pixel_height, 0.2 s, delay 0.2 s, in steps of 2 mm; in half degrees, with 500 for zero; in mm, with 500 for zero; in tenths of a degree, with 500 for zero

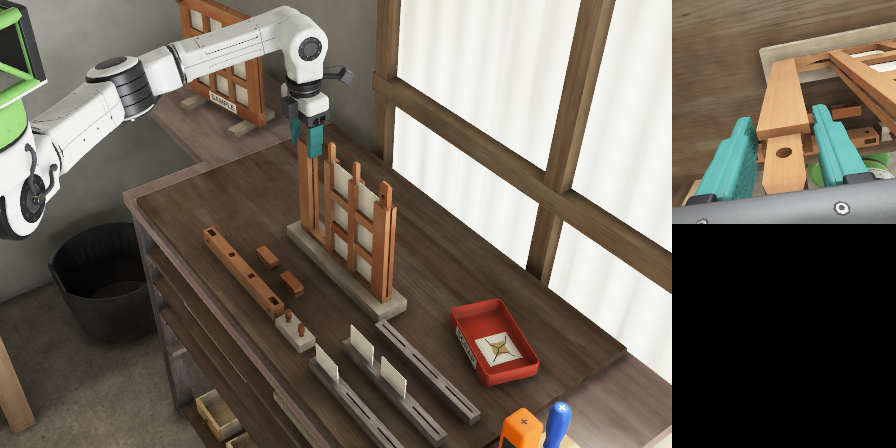R -62 875 1291, 0 100 0, 58 0 -82, 46. Base. Camera 1980, 0 64 77, 100 0 0

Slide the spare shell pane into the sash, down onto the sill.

R291148556500497500500 B500500500
